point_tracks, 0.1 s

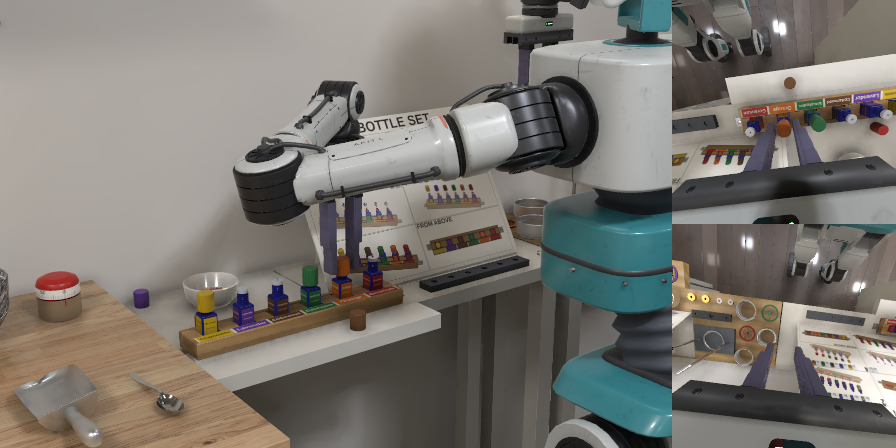R 368 -216 1703, 2 96 29, -84 17 -52, 38. L 9 62 1466, 1 96 29, -82 17 -54, 31. Base. Camera 554, -2 -96 -29
0: (537.6, 39.8, 1.668)
1: (546.0, 104.0, 1.718)
2: (523.2, 107.5, 1.688)
10: (339.5, 189.2, 1.432)
11: (327.1, 265.5, 1.453)
12: (353.5, 259.1, 1.480)
base: (0.000, 0.000, 0.000)

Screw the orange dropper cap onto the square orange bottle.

0: (537.7, 39.9, 1.668)
1: (546.1, 104.2, 1.718)
2: (523.3, 107.6, 1.688)
10: (339.7, 189.3, 1.432)
11: (335.4, 263.7, 1.461)
12: (345.8, 261.1, 1.472)
